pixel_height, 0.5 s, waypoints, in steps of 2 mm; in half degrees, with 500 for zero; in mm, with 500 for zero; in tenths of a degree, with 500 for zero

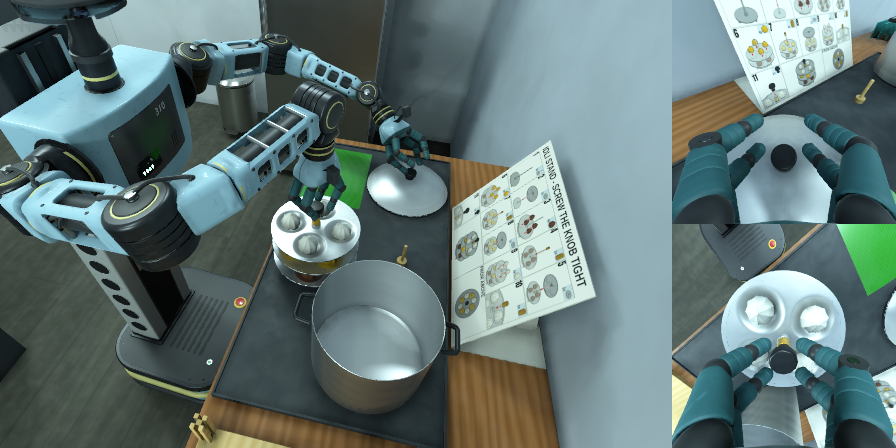R -10 553 553, 0 100 0, 74 0 67, 24, tips 19 -21 131, 19 20 131, -19 20 131, -19 -20 131. L 247 643 822, 56 47 -68, -77 0 -64, 41, tips 19 29 131, 19 -29 131, -19 -29 131, -19 29 131. Base. Camera 1556, 4 74 67, 100 -5 0

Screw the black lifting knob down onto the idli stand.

R316204501500513500484t500510500i500493500m500493500r500507500 L414161456500500500501t500500500i500499500m500500500r500500500 B500500500
